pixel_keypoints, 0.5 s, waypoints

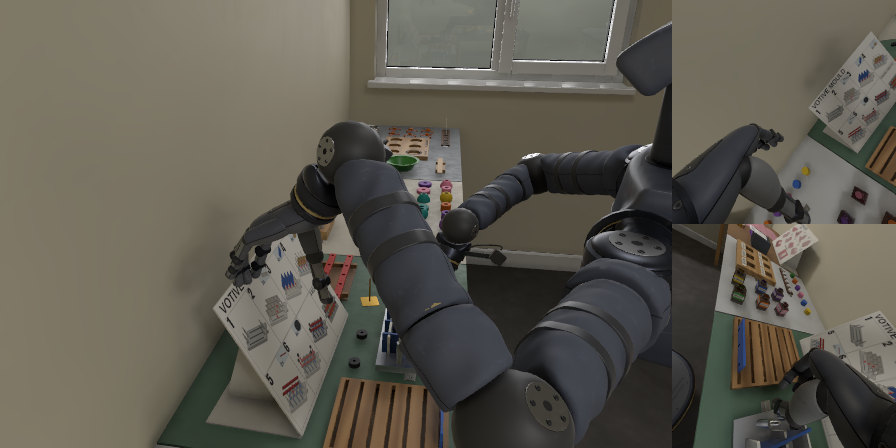R 187 217 1184, 1 91 42, -71 31 -63, 5, tips 15 32 124, 15 62 126, 7 43 74, -10 40 66, -21 39 60. L -64 77 770, 1 91 41, 85 21 -48, 96, tips 15 12 123, 21 -106 124, 4 -106 125, -13 -107 122, -28 -104 102. Base. Camera 813, -1 -91 -41

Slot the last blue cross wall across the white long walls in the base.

R608640418609720415598721428t500500500i500501500m500500500r500500500l500500500 L447459500
